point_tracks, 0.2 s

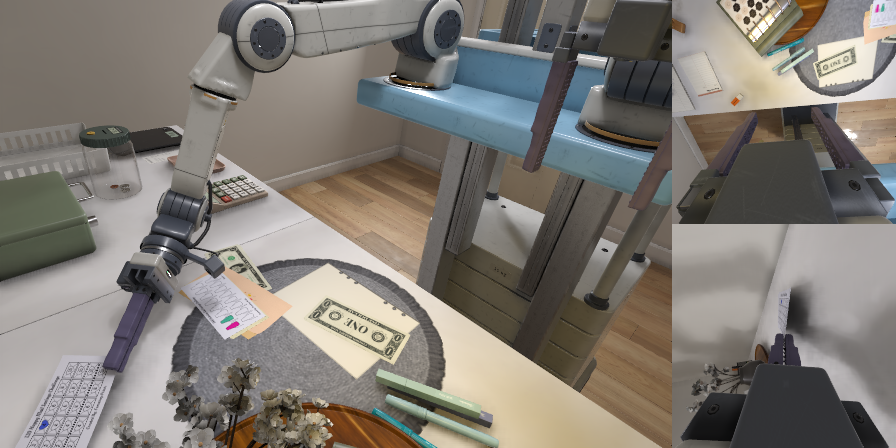R -281 175 492, -13 81 -57, -1 57 82, 2. L 222 -44 343, -6 85 52, -66 -43 62, 80. Camera 1206, 6 -85 -52
0: (152.5, 276.0, 0.560)
1: (111.4, 357.3, 0.483)
2: (119.1, 362.1, 0.501)
10: (649.1, 22.5, 0.281)
11: (529.2, 155.8, 0.374)
12: (649.0, 195.0, 0.312)

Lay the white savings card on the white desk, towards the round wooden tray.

0: (152.9, 276.0, 0.561)
1: (112.2, 357.5, 0.485)
2: (119.3, 361.8, 0.501)
